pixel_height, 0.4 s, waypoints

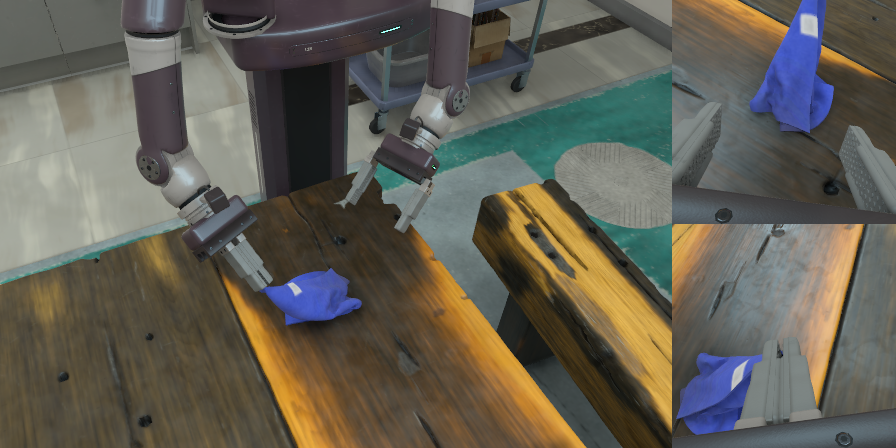R -113 709 571, 59 65 -48, -63 0 -78, 3. L 71 722 732, -51 62 -60, -76 1 65, 94. Camera 865, 0 72 70, 100 0 0

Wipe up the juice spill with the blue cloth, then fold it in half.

R259279156500500500497
